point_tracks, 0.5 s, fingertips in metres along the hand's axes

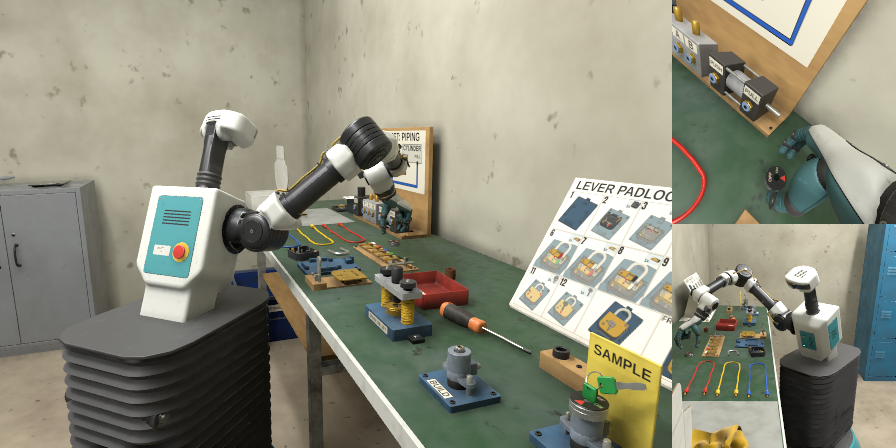R 185 16 1533, -9 93 34, 85 -11 52, 54, tips 15 12 125, 24 81 126, 6 81 125, -10 40 66, -21 39 60. Base. Camera 365, -2 -98 -19
0: (396.7, 192.9, 1.492)
1: (382.6, 229.3, 1.514)
2: (400.5, 226.8, 1.552)
3 thumb: (0.015, 0.012, 0.125)
4 index: (0.024, 0.081, 0.126)
5 middle: (0.006, 0.081, 0.125)
6 ring: (-0.010, 0.040, 0.066)
7 little: (-0.021, 0.039, 0.060)
base: (0.000, 0.000, 0.000)

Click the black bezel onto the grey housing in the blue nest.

0: (398.2, 201.2, 1.491)
1: (385.4, 237.5, 1.515)
2: (401.3, 234.8, 1.550)
3 thumb: (0.015, 0.016, 0.125)
4 index: (0.024, 0.079, 0.126)
5 middle: (0.006, 0.079, 0.125)
6 ring: (-0.010, 0.040, 0.065)
7 little: (-0.021, 0.039, 0.059)
base: (0.000, 0.000, 0.001)
